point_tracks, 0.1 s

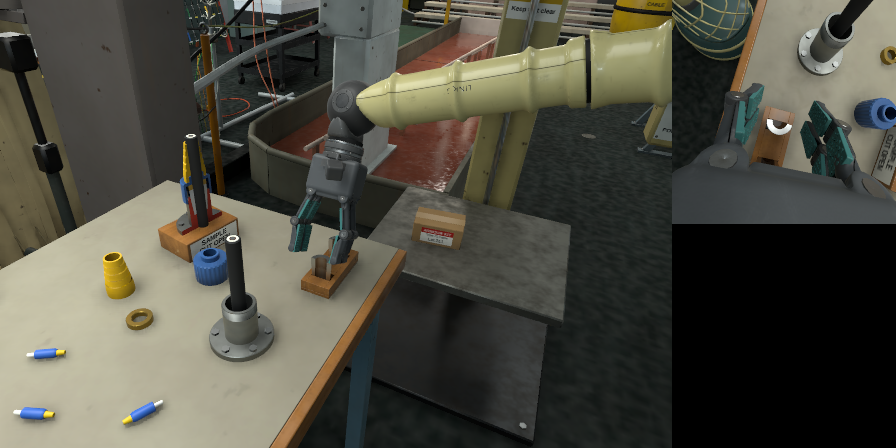R -27 39 736, -24 97 7, -90 -25 35, 61. Camera 513, 4 -85 -53
0: (336.5, 175.0, 0.728)
1: (341.0, 253.6, 0.721)
2: (297.0, 240.3, 0.750)

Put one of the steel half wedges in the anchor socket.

0: (336.2, 181.6, 0.733)
1: (340.6, 259.7, 0.727)
2: (297.0, 246.2, 0.756)
